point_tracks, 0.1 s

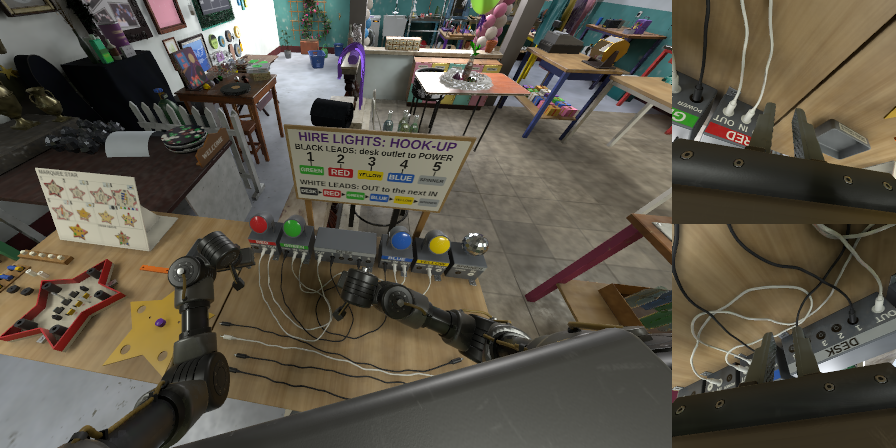R 70 195 706, 8 25 97, -91 -38 17, 21. L -312 143 758, -8 37 93, -97 17 -16, 21. Base. Camera 768, 0 -66 -75
0: (357.7, 285.9, 0.590)
1: (363.2, 287.8, 0.702)
2: (351.1, 282.1, 0.710)
10: (230.2, 257.0, 0.647)
11: (236.3, 266.4, 0.755)
12: (249.0, 263.9, 0.761)
base: (0.000, 0.000, 0.000)

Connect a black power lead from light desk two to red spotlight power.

0: (375.4, 299.7, 0.565)
1: (378.7, 298.2, 0.677)
2: (366.6, 291.0, 0.685)
10: (227.0, 262.9, 0.629)
11: (231.9, 272.8, 0.734)
12: (244.8, 268.8, 0.744)
